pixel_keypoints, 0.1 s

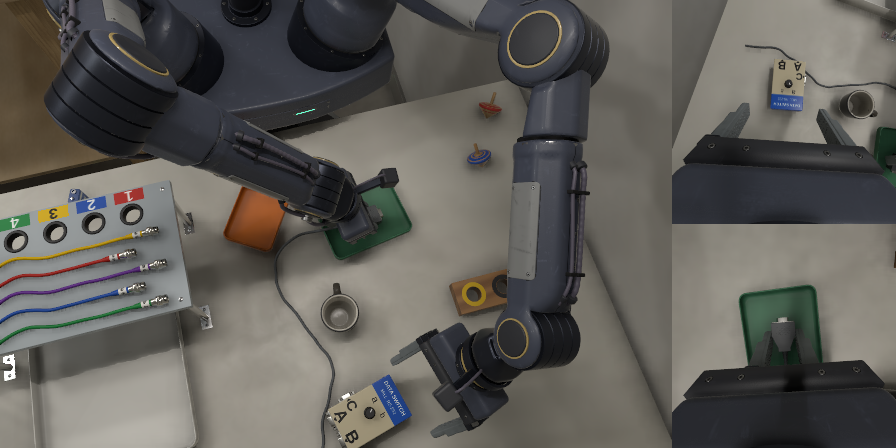R 53 -13 946, 36 17 92, 37 88 -30, 32. L 118 236 745, -45 51 73, -48 -83 28, 98. Base. Camera 910, 1 -33 -94

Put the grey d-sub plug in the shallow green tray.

R505467501521462504536514497 L637710500 B500500500
